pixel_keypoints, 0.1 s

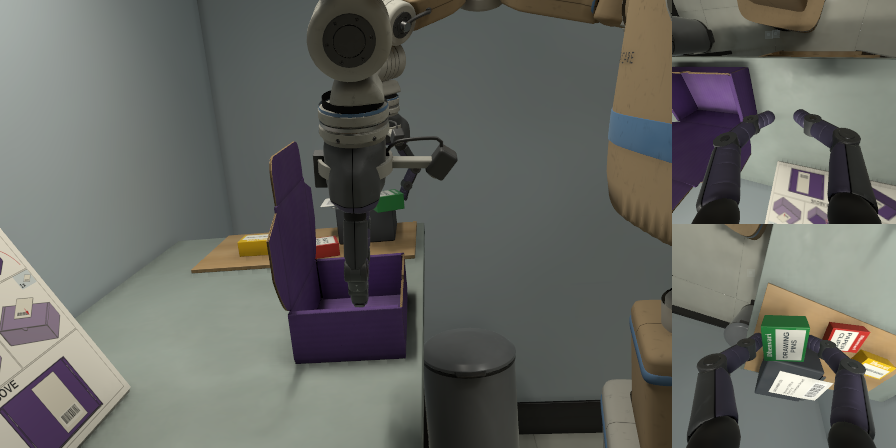R 91 -53 1141, 8 92 37, -98 15 -16, 45, tips 0 -30 146, 0 31 147. L 24 55 615, 5 88 47, -8 47 -88, 21, tips 0 19 146, 0 -19 146. Base. Camera 344, -11 -96 -24

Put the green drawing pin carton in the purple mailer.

R547357491563452491537459491t500510498i500484496 L518412500522602497524563503t500500500i500500500 B500500500
